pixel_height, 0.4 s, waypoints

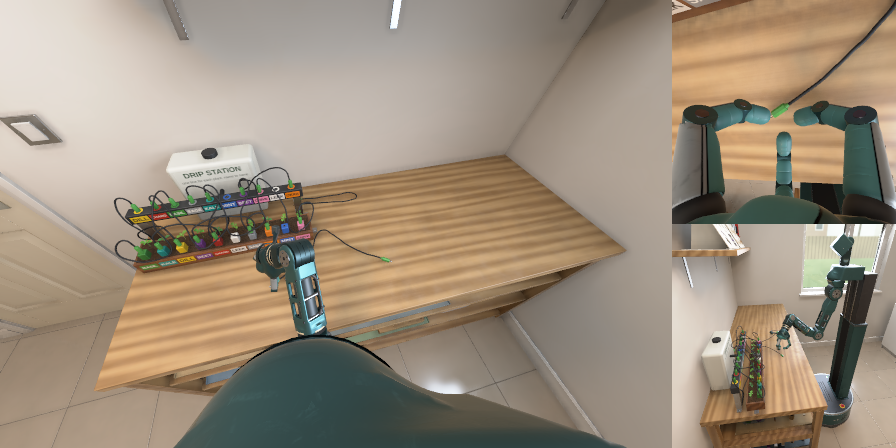R -189 649 335, -16 98 15, 89 21 -40, 29, tips 0 -26 137, 18 11 137, -18 11 137. Base. Camera 709, 0 77 64, 100 0 0

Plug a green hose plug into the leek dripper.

R275273056497494493487t500506498i495497498m505497497 B500500500
